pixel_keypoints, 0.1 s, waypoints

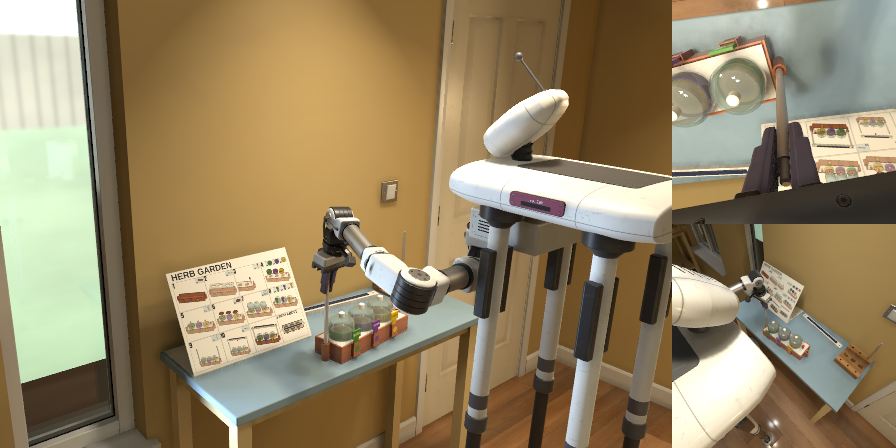R -28 186 1779, -17 90 40, -68 19 -71, 11. Base. Camera 900, 3 -96 -28

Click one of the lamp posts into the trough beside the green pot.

R496553504492604502487607506 B500500500
